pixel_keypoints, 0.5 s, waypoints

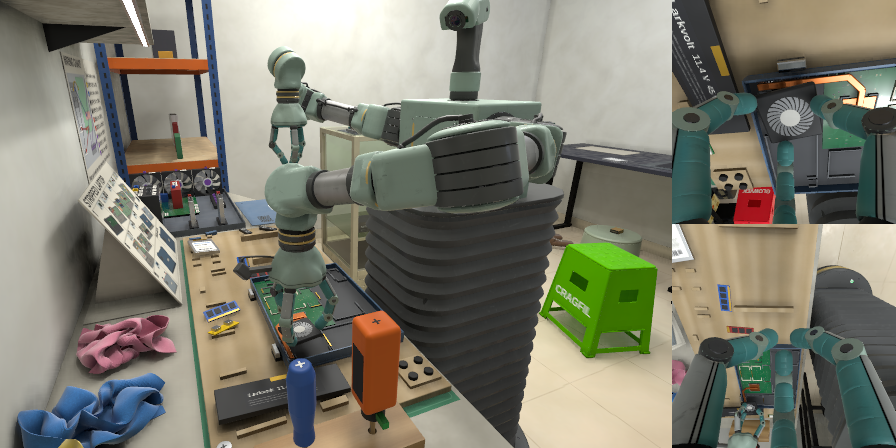R -124 -174 1067, 0 94 33, 99 3 -11, 14, tips 0 -15 147, 13 8 147, -13 7 146. L -63 177 682, 0 95 31, -72 -22 66, 56, tips 0 36 146, 33 -18 146, -31 -16 145. Base. Camera 467, 0 -94 -33

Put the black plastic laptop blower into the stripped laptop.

R452335500446403500461403500t500500500i500499500m500500501 L469569509462649508482673516t500492498i485508495m512506496
